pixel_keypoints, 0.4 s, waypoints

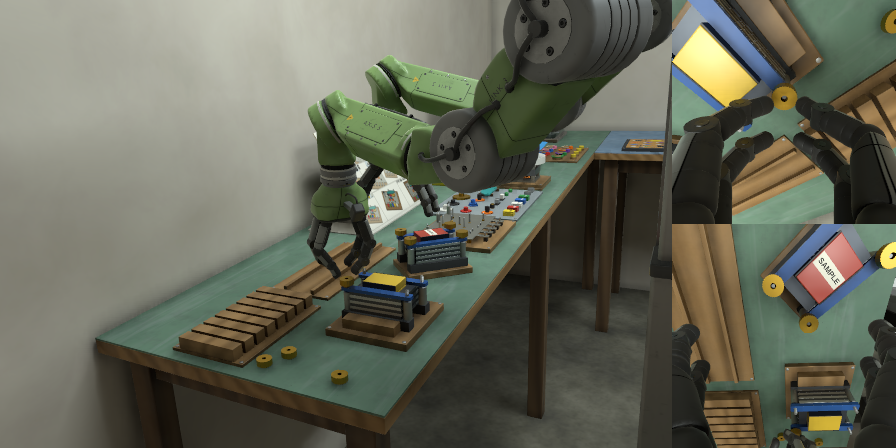R 120 -35 1206, 8 96 28, 86 8 -50, 126, tips 18 -80 143, 18 80 143, -18 80 143, -18 -80 143. L 11 70 1027, 4 93 36, -94 16 -29, 18, tips 19 17 146, 18 -17 146, -18 -17 146, -18 17 146. Base. Camera 464, -7 -96 -28

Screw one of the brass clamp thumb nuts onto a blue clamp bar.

R555386499527470498590477501t500500500i500500500m500499500r500500501 L499462496495570475501557503t500500500i500500500m500501500r500500500 B500500500
